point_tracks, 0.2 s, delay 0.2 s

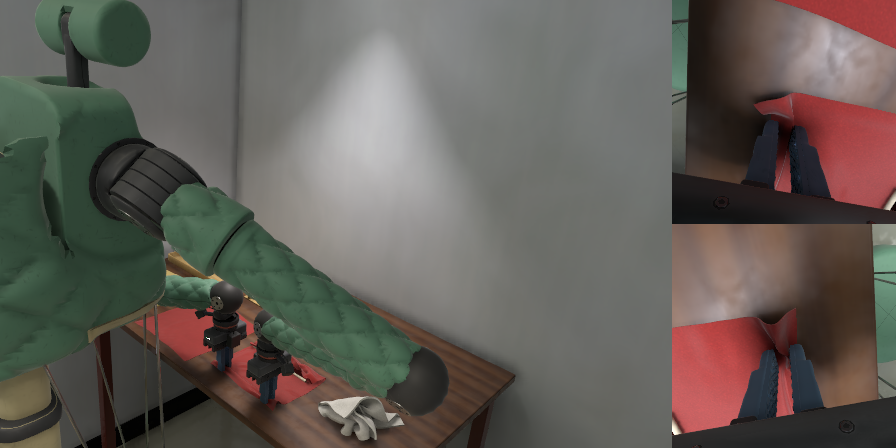R -174 439 1470, -9 93 35, -66 21 -72, 13. L -305 385 1580, -9 93 35, 66 -21 72, 12. Base. Camera 957, 9 -93 -35
0: (269.1, 355.3, 1.428)
1: (271.5, 392.7, 1.481)
2: (261.9, 398.1, 1.458)
10: (224.7, 325.4, 1.538)
11: (228.3, 361.2, 1.592)
12: (218.9, 365.8, 1.568)
base: (0.000, 0.000, 0.000)

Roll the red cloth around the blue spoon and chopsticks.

0: (270.1, 355.3, 1.430)
1: (271.6, 393.0, 1.482)
2: (264.0, 397.4, 1.463)
10: (225.9, 325.6, 1.541)
11: (228.5, 361.8, 1.593)
12: (220.9, 365.4, 1.574)
